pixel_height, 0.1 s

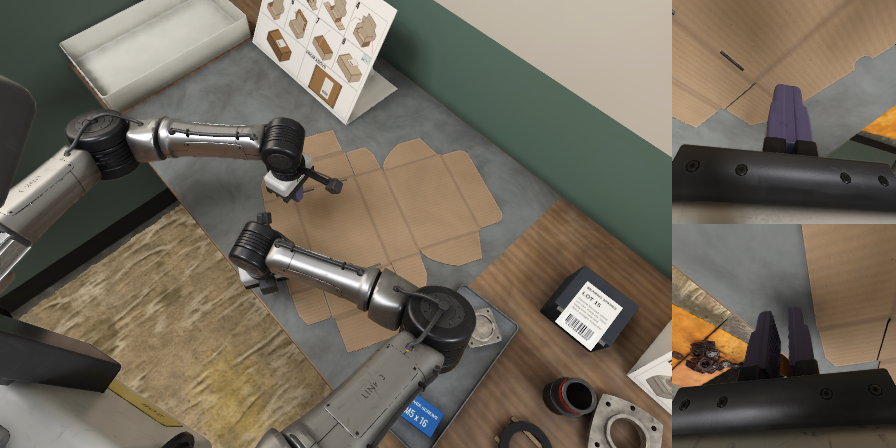R -154 841 281, 0 100 0, 97 0 25, 12. L -109 784 460, -1 100 0, -56 0 -83, 0. Base. Camera 878, -2 90 44, 100 2 0

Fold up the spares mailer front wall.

R271279037 L306193088499520499501 B500500500
